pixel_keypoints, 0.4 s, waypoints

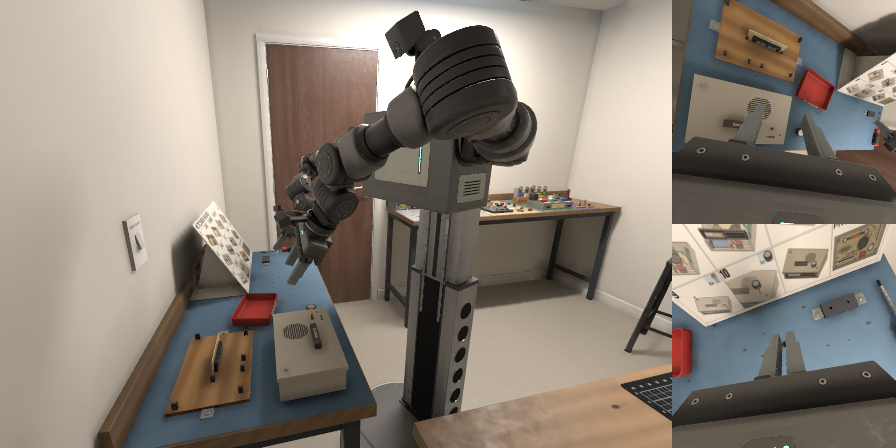R -242 92 1214, -57 81 16, -10 -26 96, 8. L -101 105 685, -48 76 44, -19 -58 79, 52. Base. Camera 518, 0 -96 -27

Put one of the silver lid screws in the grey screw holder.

R449498558435529579436528568 L479510497454552499457585500 B500500500
